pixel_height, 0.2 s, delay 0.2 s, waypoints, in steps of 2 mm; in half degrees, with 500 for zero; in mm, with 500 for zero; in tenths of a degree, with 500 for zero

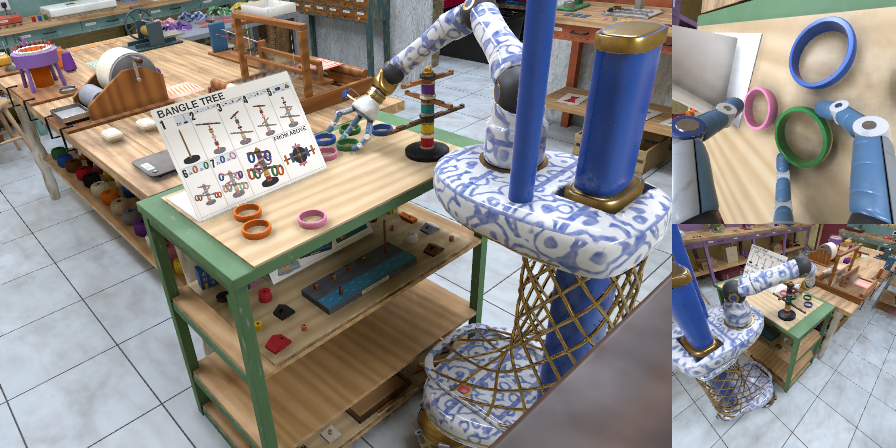R -24 667 1635, -65 70 -30, 63 72 29, 88, tips 0 -58 147, 43 23 147, -43 23 146. Base. Camera 1560, -4 51 86, 100 7 0

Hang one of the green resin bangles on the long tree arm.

R343136449501500498485t500500500i492499500m508498499 B500500500
